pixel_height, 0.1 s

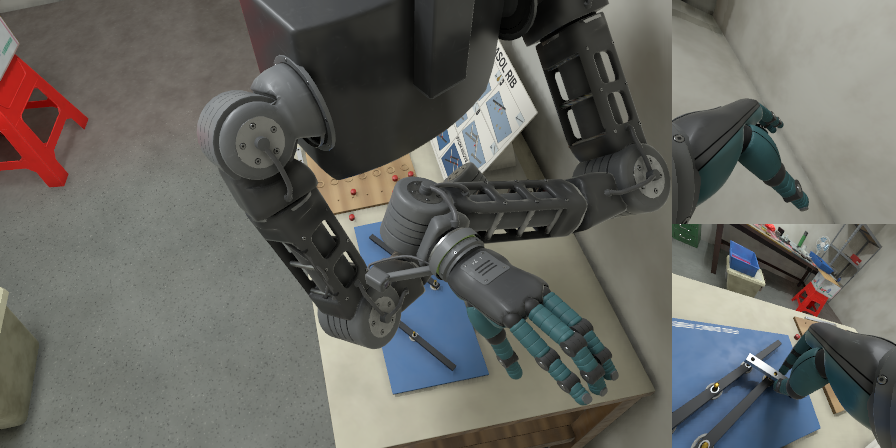R 51 1006 660, -5 100 -1, -91 -4 42, 1, tips 15 36 125, 16 60 126, 7 44 71, -10 41 62. L 148 543 177, 47 55 -69, -31 84 45, 96, tips 15 12 123, 21 -106 124, 4 -106 125, -13 -107 122. Base. Camera 1048, -9 82 57, 99 11 0

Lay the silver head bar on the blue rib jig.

R408233041500500500499t500503499i501497499m500500500r500500500
